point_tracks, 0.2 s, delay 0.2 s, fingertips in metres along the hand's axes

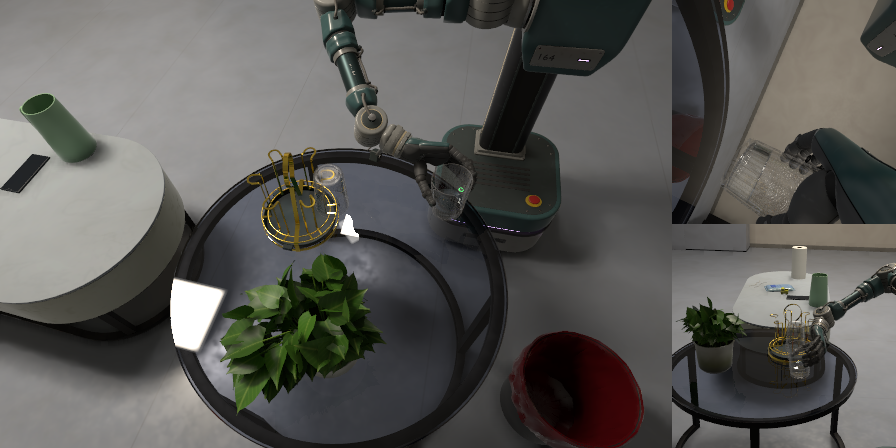R 241 -66 815, 37 90 -24, 93 -34 15, 66, tips 18 5 125, 20 86 125, 4 86 125, -13 86 122, -27 87 109. Camera 808, -7 -55 -83
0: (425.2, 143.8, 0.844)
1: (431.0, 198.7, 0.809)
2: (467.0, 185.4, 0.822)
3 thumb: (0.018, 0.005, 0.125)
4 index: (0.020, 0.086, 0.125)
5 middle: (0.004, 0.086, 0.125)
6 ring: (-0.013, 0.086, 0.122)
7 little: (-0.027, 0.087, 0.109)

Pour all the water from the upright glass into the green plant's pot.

0: (425.5, 138.7, 0.829)
1: (433.9, 193.4, 0.795)
2: (464.7, 182.4, 0.805)
3 thumb: (0.015, 0.049, 0.116)
4 index: (0.020, 0.062, 0.122)
5 middle: (0.005, 0.073, 0.123)
6 ring: (-0.013, 0.080, 0.122)
7 little: (-0.028, 0.087, 0.109)
